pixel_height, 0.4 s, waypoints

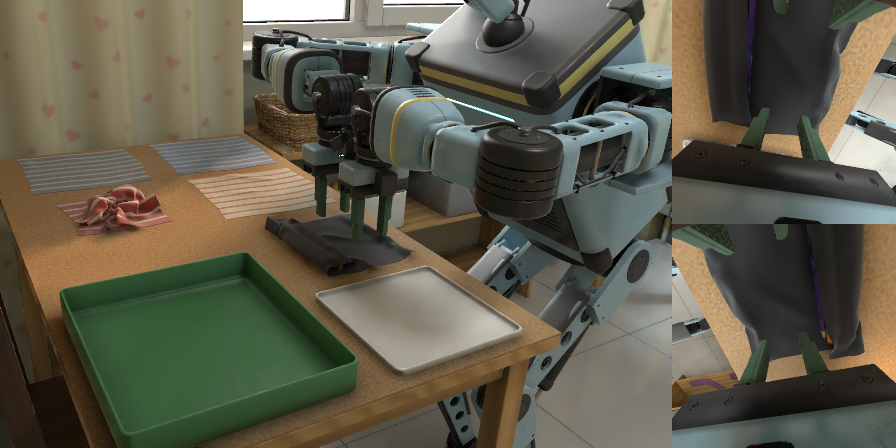R 17 462 1143, 1 100 -1, -85 0 -52, 40. L 81 460 1045, 0 100 -1, 85 1 52, 41. Base. Camera 506, 2 40 92, 100 -5 0

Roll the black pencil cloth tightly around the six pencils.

R350205039500500500500 L387228040501500499497 B500500500
